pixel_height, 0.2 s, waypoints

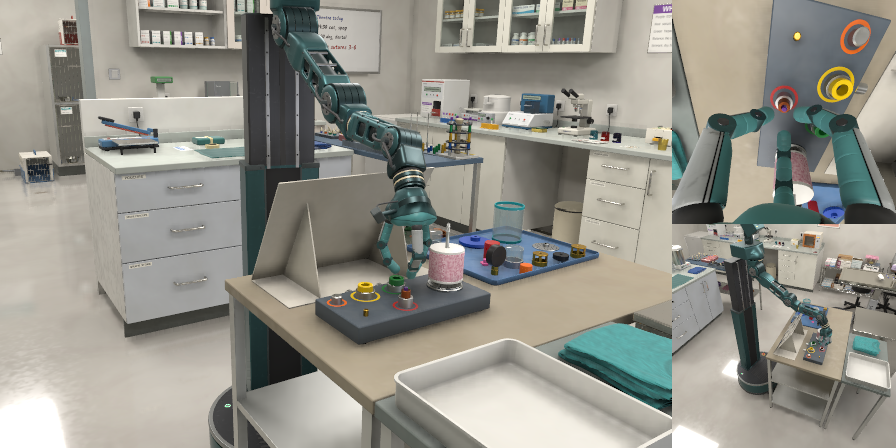R 145 386 1109, -1 100 0, -22 0 98, 28, tips 0 -22 153, 19 11 153, -19 11 153. Base. Camera 508, 0 26 97, 100 -1 0

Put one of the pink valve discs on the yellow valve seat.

R406265123499499500499t500501500i499500500m500500500 B500500500
